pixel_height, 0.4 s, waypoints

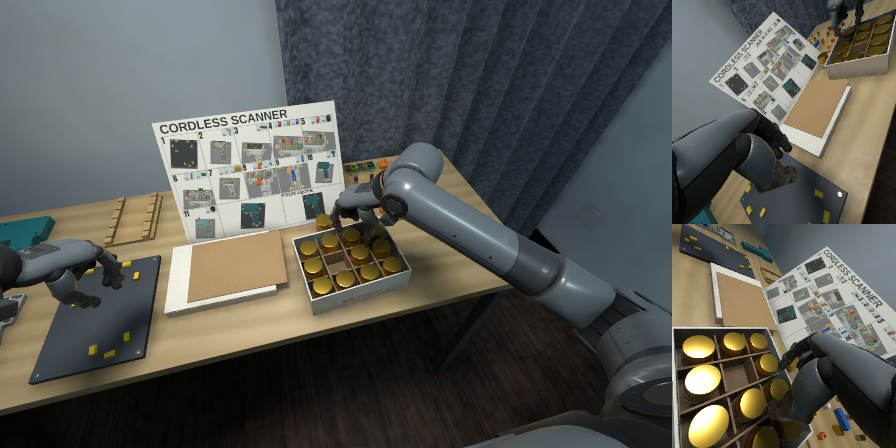R 39 504 443, 1 100 0, -85 1 53, 29, tips 16 15 123, 26 78 125, 6 43 69, -13 41 60. L -391 448 258, 0 100 -2, -29 -2 -96, 20, tips 16 -29 123, 25 -65 125, 6 -65 125, -13 -40 67. Base. Camera 613, 0 74 67, 100 0 0

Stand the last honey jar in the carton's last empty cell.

R328209098499472500501t501500500i500500500m500501505r500499506 L101289164500500500499t500500500i500500500m500500500r500500500 B500500500
